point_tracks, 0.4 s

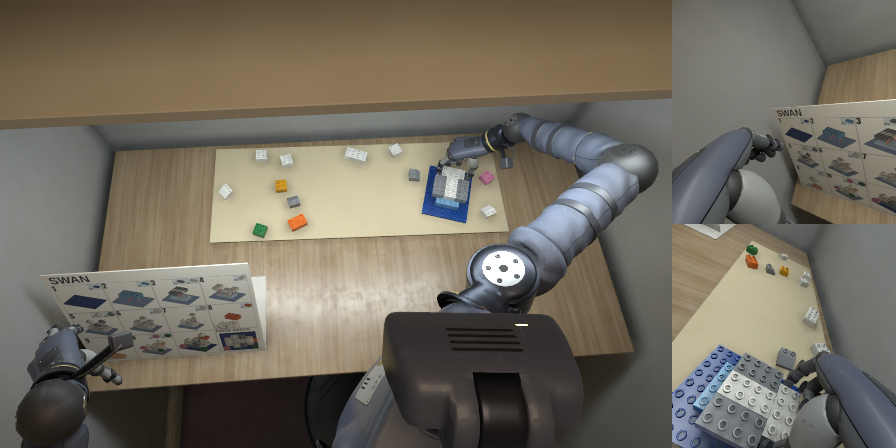R 335 -144 1189, -5 53 85, -97 -23 9, 43, tips 15 7 125, 16 85 125, 6 45 62, -10 42 56, -22 42 51. L -415 226 718, -2 37 93, 74 63 -24, 96, tips 15 12 123, 21 -106 124, 4 -106 125, -13 -107 122, -28 -104 102. Camera 1098, 2 -37 -93
0: (465.6, 143.5, 1.087)
1: (463.5, 175.0, 1.186)
2: (441.6, 170.2, 1.192)
3: (0.015, 0.007, 0.125)
4: (0.016, 0.085, 0.125)
5: (0.006, 0.045, 0.062)
6: (-0.010, 0.042, 0.056)
7: (-0.022, 0.042, 0.051)
10: (51.2, 347.1, 0.607)
11: (114.5, 378.1, 0.704)
12: (74.2, 330.5, 0.732)
13: (0.015, 0.012, 0.123)
14: (0.021, -0.106, 0.124)
15: (0.004, -0.106, 0.125)
16: (-0.013, -0.107, 0.122)
17: (-0.028, -0.104, 0.102)

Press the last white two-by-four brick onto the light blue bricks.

0: (467.0, 139.5, 1.069)
1: (465.9, 171.8, 1.169)
2: (441.2, 166.4, 1.175)
3: (0.015, 0.003, 0.125)
4: (0.016, 0.091, 0.125)
5: (0.006, 0.044, 0.071)
6: (-0.010, 0.041, 0.062)
7: (-0.021, 0.039, 0.057)
10: (51.3, 346.9, 0.607)
11: (114.6, 377.9, 0.704)
12: (74.3, 330.3, 0.732)
